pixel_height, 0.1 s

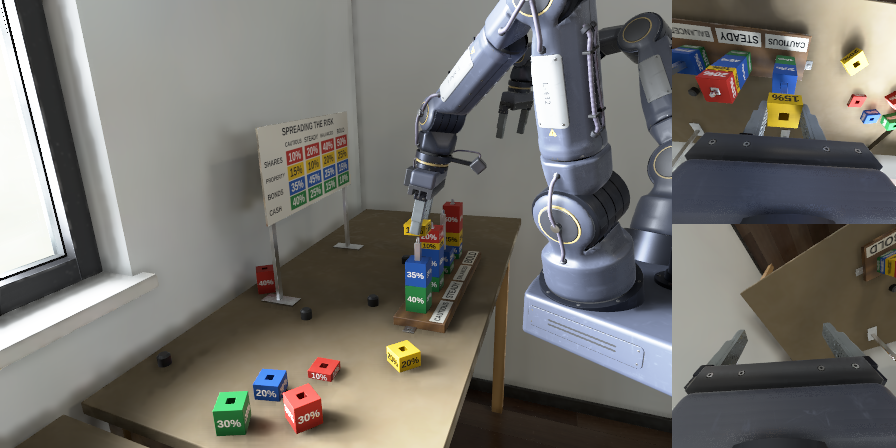R 527 169 1436, -11 98 13, -76 0 -65, 110. L 153 283 906, -19 98 9, -43 0 -90, 44. Base. Camera 493, -2 29 96, 100 6 0

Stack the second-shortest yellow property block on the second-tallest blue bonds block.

R510131324 L418225207500501500489 B500500500
